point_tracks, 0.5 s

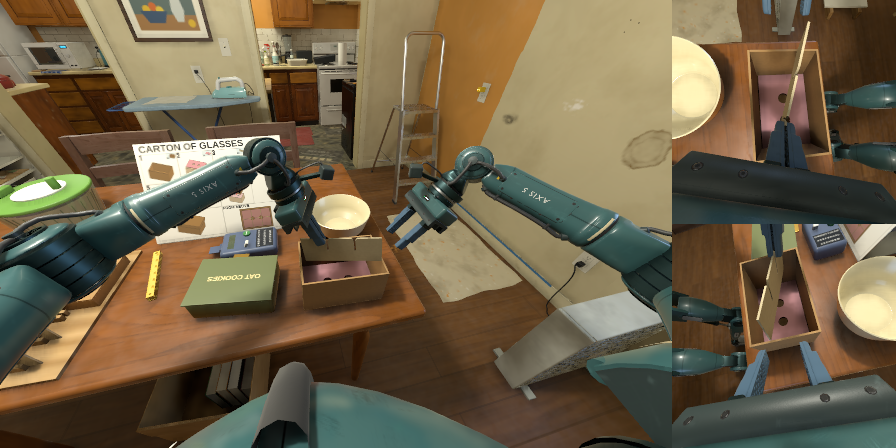R 142 27 521, -60 68 42, -19 -63 75, 44. L -37 33 505, 42 73 54, -9 63 -77, 2. Base. Head -9 40. Camera 1267, 0 -77 -64
0: (437.1, 197.5, 0.471)
1: (401.8, 244.5, 0.498)
2: (390.9, 225.9, 0.545)
10: (290.3, 195.5, 0.440)
11: (317.7, 241.1, 0.497)
12: (319.2, 234.4, 0.514)
base: (0.000, 0.000, 0.000)
head: (-0.164, 0.697)

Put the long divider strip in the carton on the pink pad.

0: (436.4, 197.8, 0.471)
1: (401.1, 244.8, 0.498)
2: (390.3, 226.2, 0.546)
10: (293.3, 228.6, 0.459)
11: (319.5, 263.8, 0.529)
12: (318.3, 257.4, 0.544)
